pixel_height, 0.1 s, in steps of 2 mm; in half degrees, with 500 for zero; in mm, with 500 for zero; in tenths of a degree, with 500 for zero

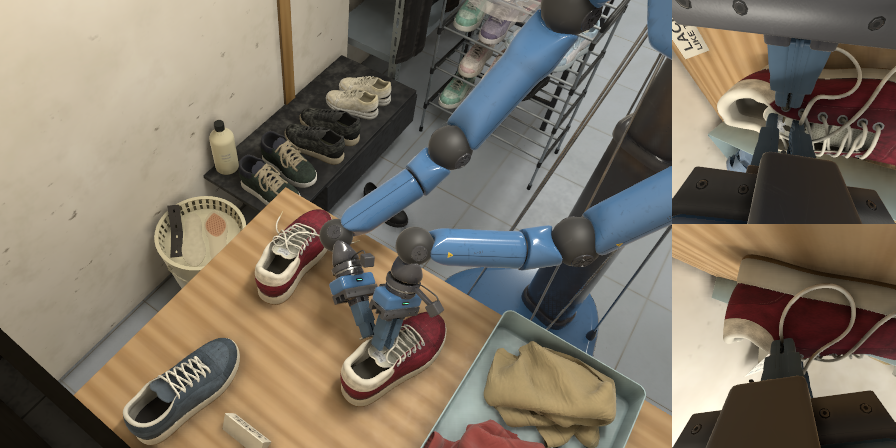R 90 1140 548, 31 30 -90, 77 47 43, 2. L 118 1122 515, -24 81 -53, 81 47 35, 16. Base. Camera 2039, 1 81 59, 100 -2 0

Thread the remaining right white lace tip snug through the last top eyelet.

R367330449500500500498 L381341458500500500500 B500500500
